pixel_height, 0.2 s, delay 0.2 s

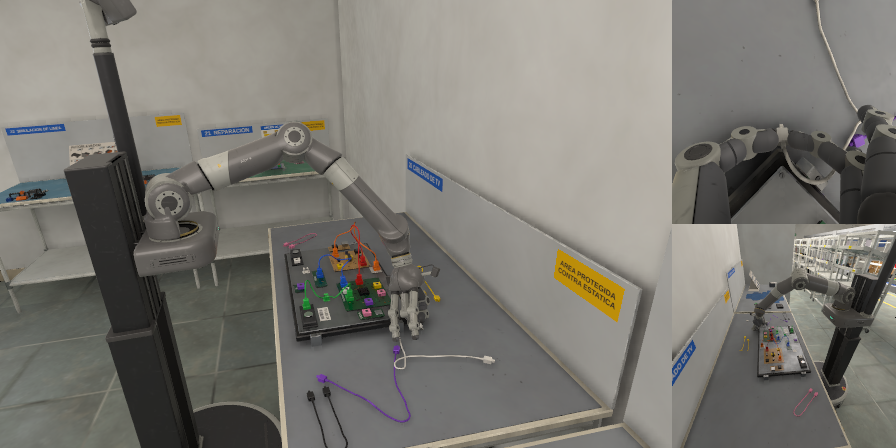R 198 719 1017, 20 89 -41, -56 -24 -80, 9, tips 0 -18 157, 30 98 175, 0 14 160, -30 97 175. Base. Camera 739, -2 36 93, 100 6 0

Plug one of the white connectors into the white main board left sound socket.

R418323017479492471491t500505498i500498501m500489495r500498501 B500500500
